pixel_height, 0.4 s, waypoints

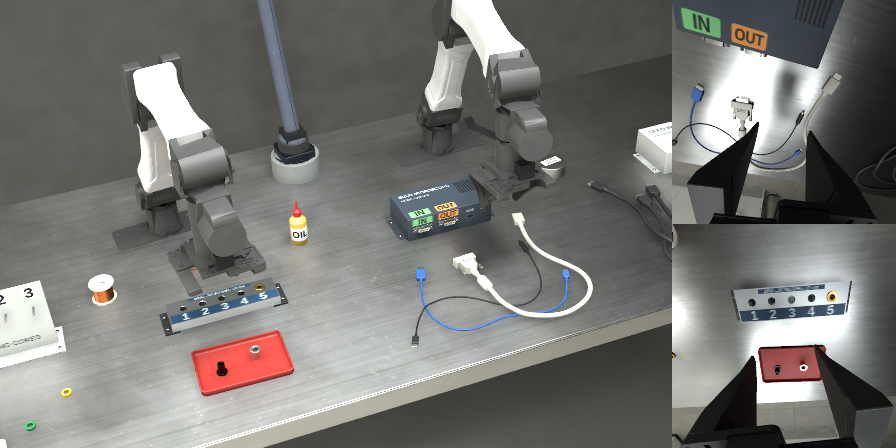R -257 960 1196, 0 100 2, 89 -1 45, 75. L 231 972 1396, 2 100 -7, 93 1 37, 62. Camera 1075, -3 59 81, 100 6 0

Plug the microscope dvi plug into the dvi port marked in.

L463237060490498495500
